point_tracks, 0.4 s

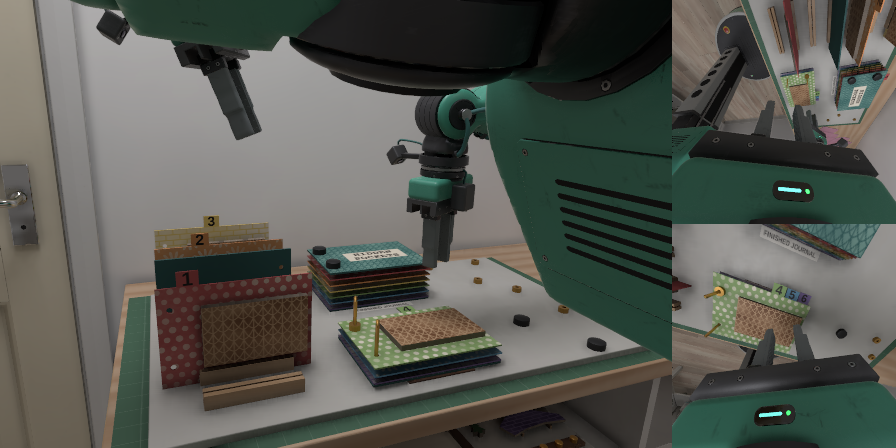R 151 48 721, -2 97 25, 64 -18 74, 28. L -102 -111 541, 35 91 23, 7 -27 96, 28. Base. Camera 1211, 2 -97 -26
0: (441.3, 175.5, 0.691)
1: (427.4, 258.7, 0.703)
2: (443.0, 251.4, 0.738)
10: (200.6, 17.9, 0.514)
11: (249.9, 123.5, 0.564)
12: (239.3, 126.4, 0.518)
base: (0.000, 0.000, 0.000)

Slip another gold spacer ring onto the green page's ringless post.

0: (499.6, 179.6, 0.729)
1: (485.6, 258.4, 0.741)
2: (497.7, 251.5, 0.776)
10: (200.6, 17.8, 0.514)
11: (249.8, 123.5, 0.564)
12: (239.2, 126.4, 0.518)
